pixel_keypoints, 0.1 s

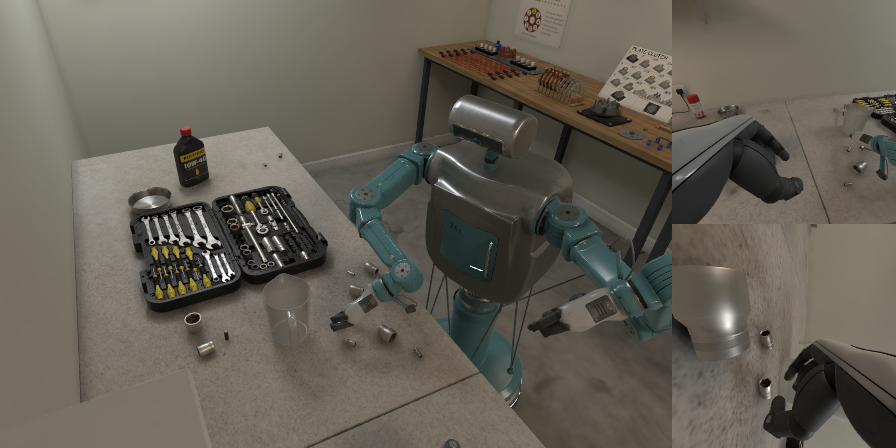R 5 250 1260, -59 35 73, -62 39 -68, 15, tips 17 25 106, 17 69 107, 7 43 74. L 386 182 902, -36 36 86, 81 -33 48, 17, tips 15 -24 124, 15 -70 126, 7 -43 74. Base. Camera 1807, 1 -82 -57

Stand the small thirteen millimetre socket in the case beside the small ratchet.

R530632507506639508496653504t500499500i500500500m500500500 L755623500708637499698648502t500500500i500501500m500500500 B500500500
